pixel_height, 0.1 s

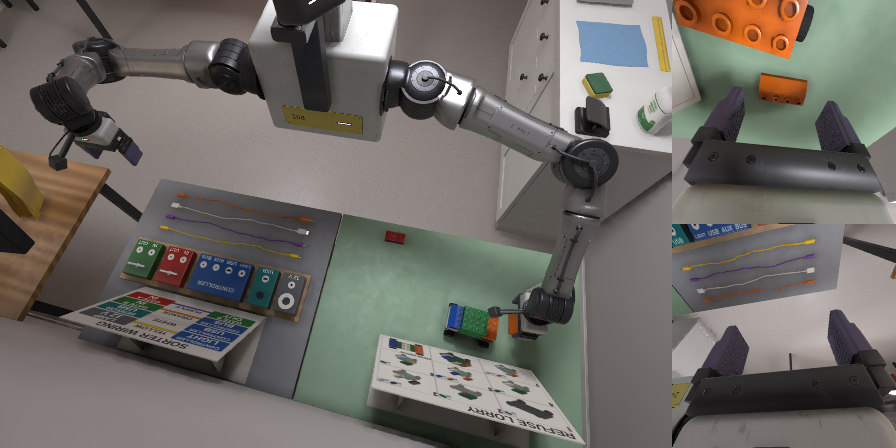R -573 675 522, 0 100 0, -97 0 23, 94. L 438 1046 187, 0 100 0, 20 0 98, 84. Camera 1110, -6 90 43, 100 7 0

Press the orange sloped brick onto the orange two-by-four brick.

R115152435 L519319061500500500500
